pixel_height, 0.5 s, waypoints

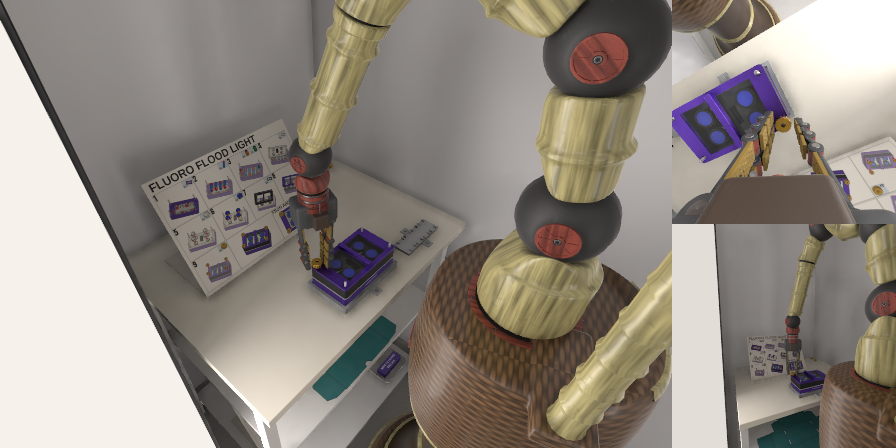R -46 675 653, 1 100 0, -91 0 -42, 33. Base. Camera 775, 0 66 75, 100 0 0

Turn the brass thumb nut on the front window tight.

R315258100500486500484
